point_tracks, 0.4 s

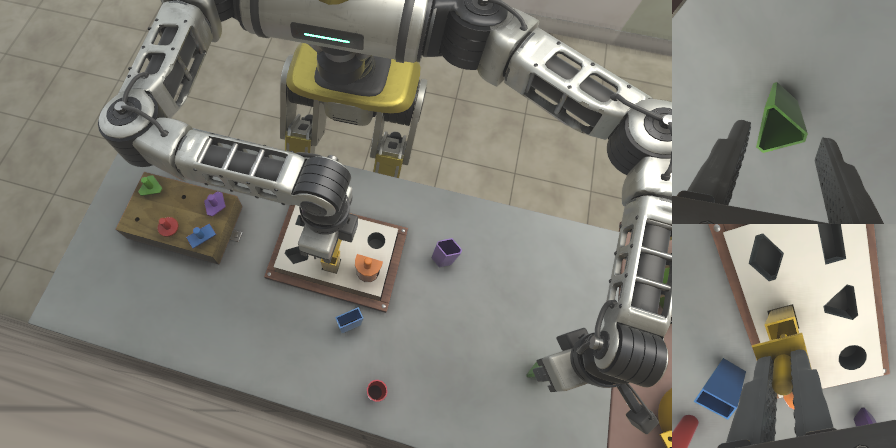R -11 32 784, 3 38 93, 32 -88 35, 12. L 353 231 747, 3 37 93, -96 28 -8, 48. Base. Camera 895, -3 -37 -93
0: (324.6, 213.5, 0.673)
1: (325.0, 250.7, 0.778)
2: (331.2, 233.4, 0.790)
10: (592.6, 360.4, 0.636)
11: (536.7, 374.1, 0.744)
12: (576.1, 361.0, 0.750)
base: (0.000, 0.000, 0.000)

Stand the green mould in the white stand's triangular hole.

0: (326.0, 224.1, 0.711)
1: (326.7, 256.9, 0.817)
2: (331.8, 242.8, 0.827)
10: (590.6, 360.9, 0.641)
11: (535.3, 374.4, 0.750)
12: (574.5, 361.4, 0.755)
